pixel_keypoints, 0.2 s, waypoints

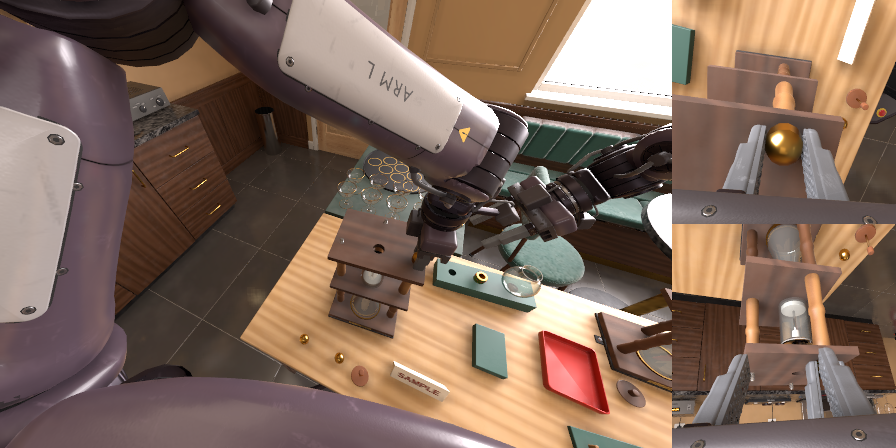R 303 13 461, -71 45 54, -2 75 -66, 52. L 169 68 452, 0 65 76, -27 73 -63, 27. Base. Head 11 49. Camera 745, 0 -65 -76

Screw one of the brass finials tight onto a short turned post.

R717464500 L603489502579553524585544480 B500500500
